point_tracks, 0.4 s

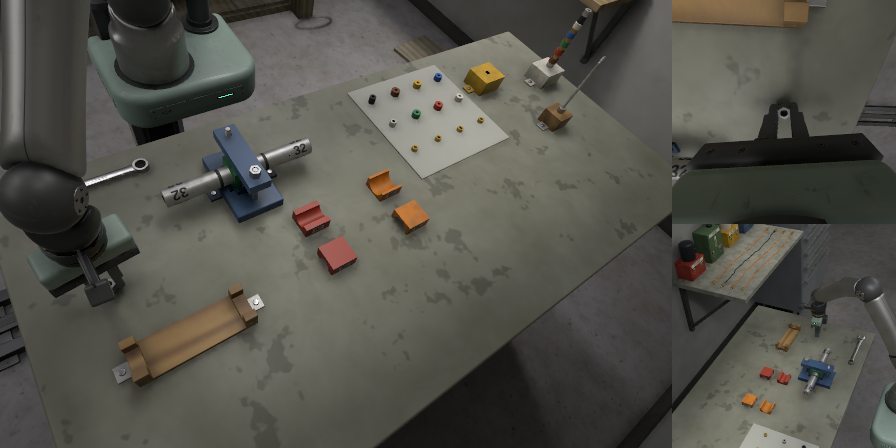R -338 90 609, -17 53 83, -75 49 -46, 16. Camera 631, 17 -53 -83
0: (78.9, 244.2, 0.509)
1: (119.5, 276.8, 0.618)
2: (95.2, 290.3, 0.601)

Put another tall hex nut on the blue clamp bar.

0: (101.1, 199.8, 0.506)
1: (133.5, 238.7, 0.615)
2: (118.8, 254.9, 0.598)
